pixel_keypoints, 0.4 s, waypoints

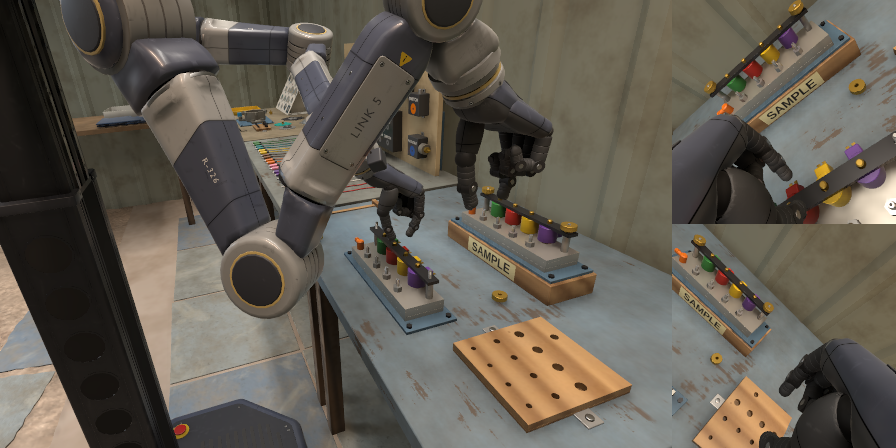R 182 -37 482, 5 91 41, 88 -24 42, 23, tips 15 21 124, 15 73 125, 7 44 74, -10 40 66, -21 39 59. L 119 14 735, 5 90 42, -94 18 -27, 11, tips 16 -28 124, 16 -63 125, 6 -45 63, -10 -44 56, -22 -39 54. Base. Camera 425, -5 -91 -41

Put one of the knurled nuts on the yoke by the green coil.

R661296500639457502661447498t500500500i500499500m500500499r500500500l501500499 L565393483554493483573487486t499504500i499494500m500502507r500503508l500500504 B500500500
